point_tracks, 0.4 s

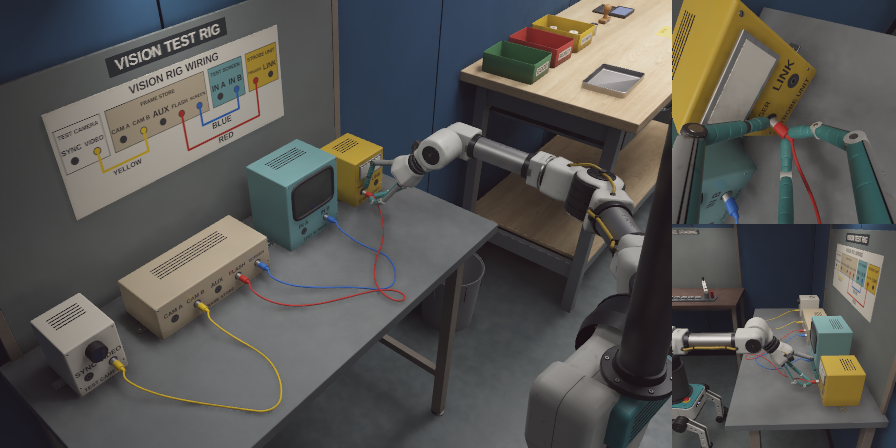R 98 -81 1697, -49 32 81, 56 83 2, 20, tips 0 -26 199, 7 9 198, -8 8 198. Base. Camera 1010, -2 -80 -60
0: (396.7, 176.3, 1.600)
1: (367.1, 187.0, 1.697)
2: (375.5, 199.2, 1.698)
3: (0.000, -0.026, 0.199)
4: (0.007, 0.009, 0.198)
5: (-0.008, 0.008, 0.198)
base: (0.000, 0.000, 0.000)

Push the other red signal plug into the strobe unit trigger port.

0: (392.3, 173.3, 1.606)
1: (363.1, 184.2, 1.702)
2: (370.9, 195.7, 1.703)
3: (0.000, -0.027, 0.199)
4: (-0.009, 0.000, 0.191)
5: (0.010, -0.002, 0.191)
